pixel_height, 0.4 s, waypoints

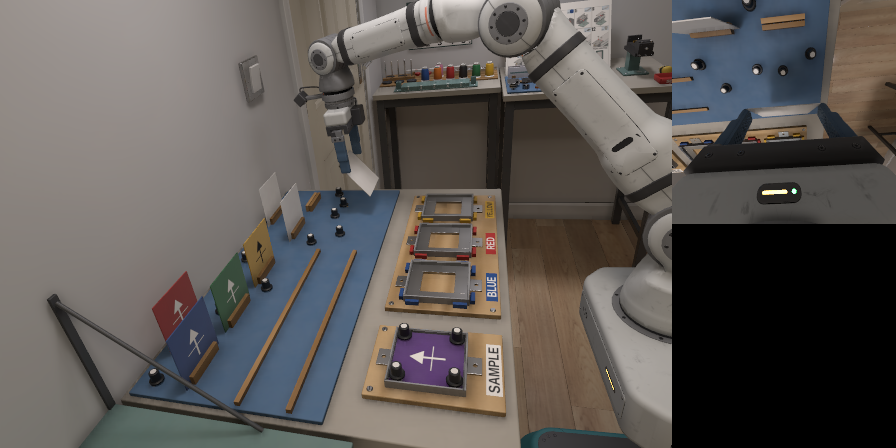R -16 374 969, 8 100 -1, 27 -1 96, 96. Base. Camera 506, -7 48 87, 99 13 0

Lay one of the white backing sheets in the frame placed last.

R384171100486500451499 B500500500
